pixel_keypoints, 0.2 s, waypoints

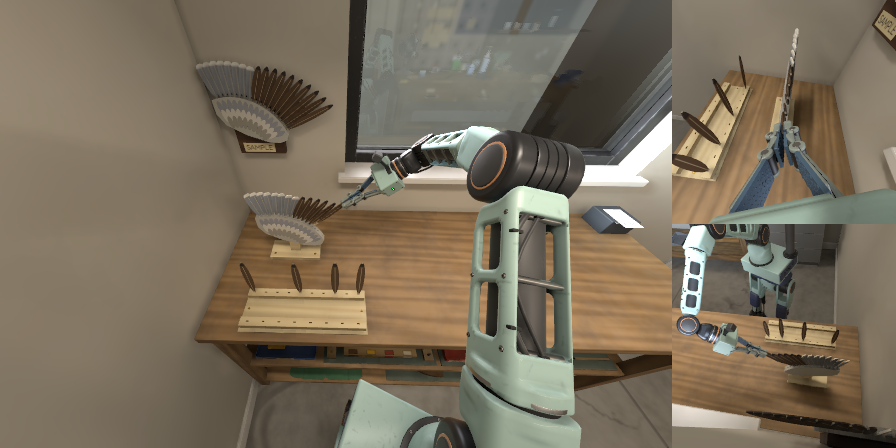R 39 -73 744, -76 46 45, -26 -86 45, 2. Base. Head 24 45. Camera 737, 0 -71 -71

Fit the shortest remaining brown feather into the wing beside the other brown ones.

R540438502509469505509464499 B500500500
